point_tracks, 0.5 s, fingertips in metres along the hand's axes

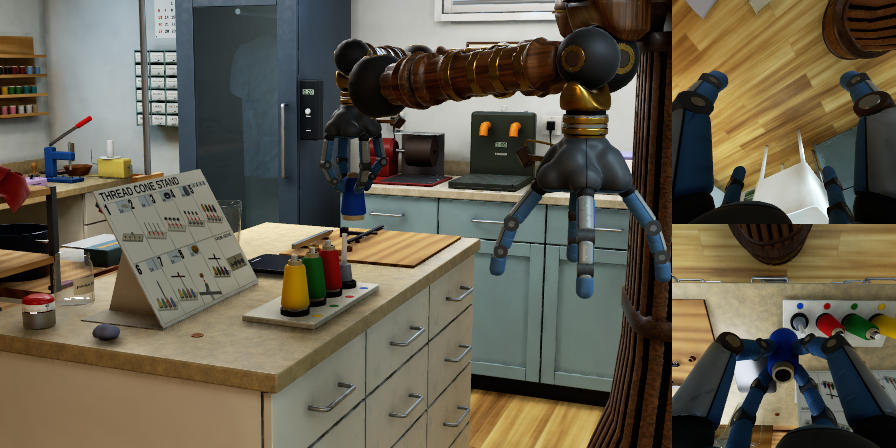R 40 -89 2123, 1 98 18, -93 7 -37, 38, tips 0 -29 178, 28 0 178, 0 29 178, -30 0 178. L 334 59 1294, 0 99 17, 18 -17 97, 195, tips 0 110 179, 110 0 179, 0 -110 179, -110 0 179. Base. Camera 1376, 0 -99 -17
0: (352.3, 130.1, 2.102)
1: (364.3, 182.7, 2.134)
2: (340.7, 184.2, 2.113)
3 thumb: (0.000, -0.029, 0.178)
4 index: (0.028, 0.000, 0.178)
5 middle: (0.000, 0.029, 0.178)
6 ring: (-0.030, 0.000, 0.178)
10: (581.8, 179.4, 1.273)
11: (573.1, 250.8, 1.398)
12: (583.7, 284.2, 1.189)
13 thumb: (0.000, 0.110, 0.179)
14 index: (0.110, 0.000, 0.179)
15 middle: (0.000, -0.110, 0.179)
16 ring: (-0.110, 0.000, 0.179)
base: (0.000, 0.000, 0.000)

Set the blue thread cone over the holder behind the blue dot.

0: (343.1, 137.5, 2.062)
1: (351.9, 191.3, 2.090)
2: (333.9, 192.3, 2.074)
3 thumb: (0.000, -0.014, 0.170)
4 index: (0.007, 0.000, 0.167)
5 middle: (0.000, 0.008, 0.168)
6 ring: (-0.008, 0.000, 0.167)
10: (582.1, 179.2, 1.274)
11: (573.3, 250.7, 1.398)
12: (583.9, 284.0, 1.190)
